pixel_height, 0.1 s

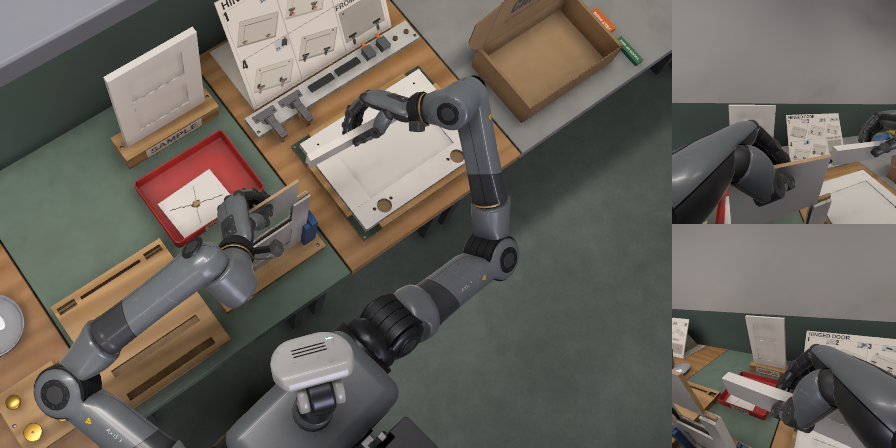R 165 1568 764, -51 78 -36, -61 -4 79, 9, tips 17 32 124, 24 58 124, 6 56 123, -13 56 120. L -4 1560 606, 52 70 48, 56 14 -81, 0, tips 17 -38 123, 24 -54 125, 6 -53 124, -13 -51 121. Base. Camera 1929, 8 94 34, 100 -8 0

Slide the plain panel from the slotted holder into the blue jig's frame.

R353132360500500500491t504535484i498480491m500486492r500498499 L264204364t505468484i498522489m500506497r501506497 B500500500
